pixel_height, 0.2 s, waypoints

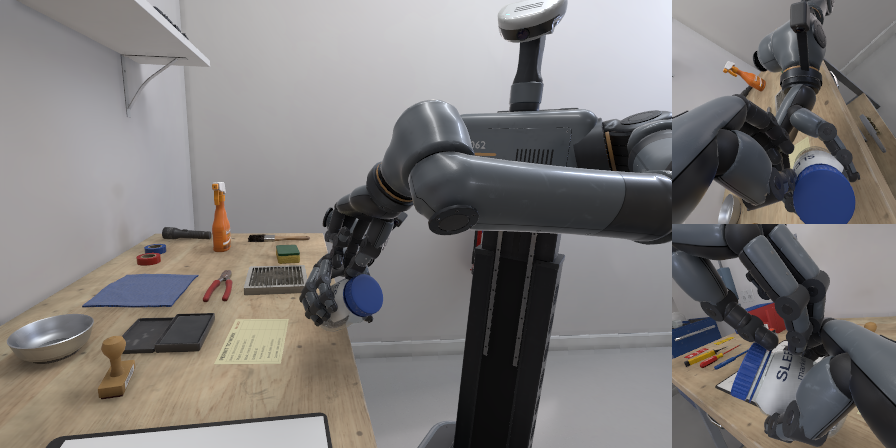R 24 230 472, 18 55 -82, -88 -28 -38, 51, tips 12 14 123, 27 81 125, 6 82 124, -16 82 121. L 24 170 483, -30 95 4, 30 14 -95, 15, tips 15 -36 121, 25 -69 124, 6 -67 124, -13 -40 66. Camera 339, 0 21 98, 100 -2 0

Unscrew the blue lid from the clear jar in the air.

R347303115498500500482t508538489i498475495m500489498r500494499 L350269165504488500531t504529504i501498500m500496501r500500501
